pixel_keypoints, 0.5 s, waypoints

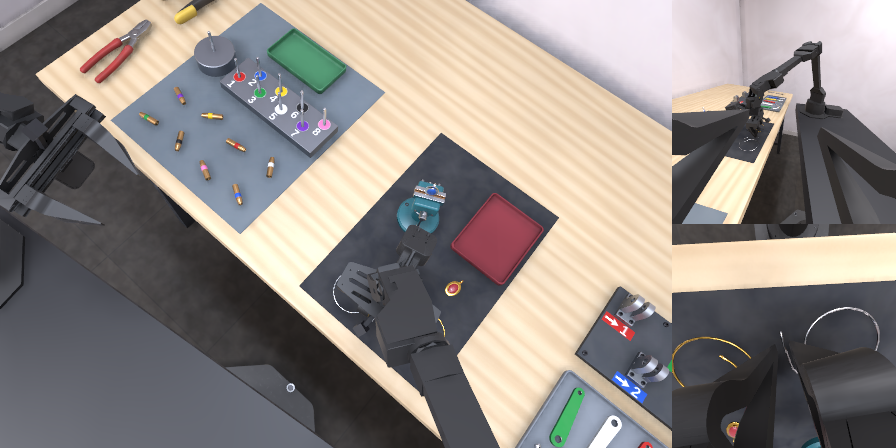R 71 143 761, -3 33 94, -87 -47 14, 12. L -255 -33 534, 85 52 -7, -52 83 -19, 66. Camera 771, 4 -37 -93

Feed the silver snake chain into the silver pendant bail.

R551606505548634504533622503 L195377500
